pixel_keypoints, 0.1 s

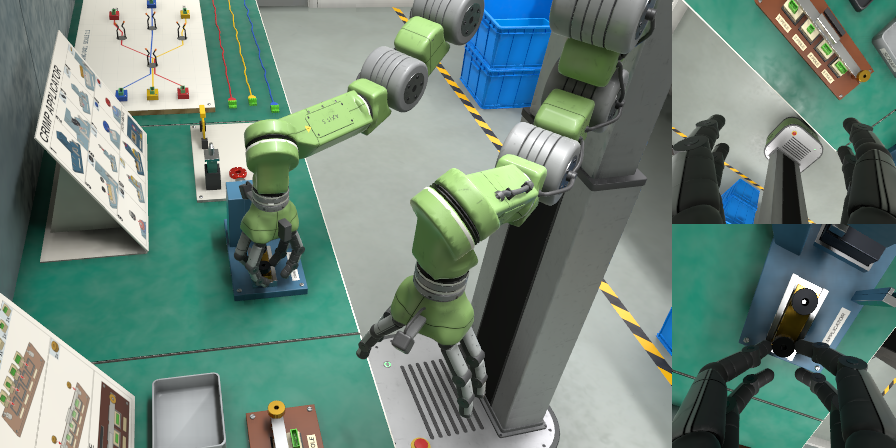R -117 80 1211, -7 78 62, 80 -33 51, 24, tips 19 -20 146, 18 20 146, -18 20 147, -18 -20 146. L 107 185 877, -6 78 63, -82 -40 41, 126, tips 18 74 147, 18 -74 147, -18 -74 147, -18 74 147. Base. Camera 1681, 7 -78 -62

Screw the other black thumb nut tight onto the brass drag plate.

R434486500423572501442561499t500504500i500497500m500494499r500505500 L597617500
